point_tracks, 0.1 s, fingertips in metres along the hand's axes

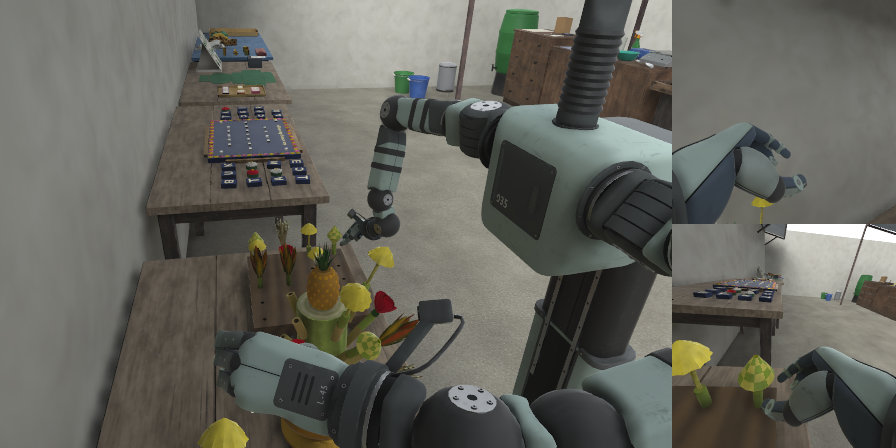R 25 46 1430, -69 56 46, 20 -46 87, 16, tips 13 19 104, 13 59 105, 5 37 63, -9 34 55. L -78 111 422, -49 9 87, 83 36 43, 16, tips 13 -19 104, 13 -59 105, 6 -36 62, -9 -33 55. Base. Camera 1513, 3 -88 -47
0: (372.3, 215.7, 1.375)
1: (342.2, 241.3, 1.414)
2: (344.5, 235.4, 1.446)
3 thumb: (0.013, 0.019, 0.104)
4 index: (0.013, 0.059, 0.105)
5 middle: (0.005, 0.037, 0.063)
6 ring: (-0.009, 0.034, 0.055)
10: (305.9, 373.0, 0.318)
11: (264.7, 352.7, 0.429)
12: (228.0, 342.9, 0.414)
13 thumb: (0.013, -0.019, 0.104)
14 index: (0.013, -0.059, 0.105)
15 middle: (0.006, -0.036, 0.062)
16 ring: (-0.009, -0.033, 0.055)
base: (0.000, 0.000, 0.000)

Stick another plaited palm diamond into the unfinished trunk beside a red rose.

0: (370.5, 217.2, 1.379)
1: (340.6, 242.7, 1.418)
2: (342.8, 236.8, 1.449)
4 index: (0.012, 0.059, 0.105)
5 middle: (0.005, 0.037, 0.062)
6 ring: (-0.009, 0.034, 0.056)
10: (306.3, 372.7, 0.318)
11: (265.1, 352.6, 0.429)
12: (228.2, 342.7, 0.414)
14 index: (0.013, -0.060, 0.105)
15 middle: (0.005, -0.037, 0.062)
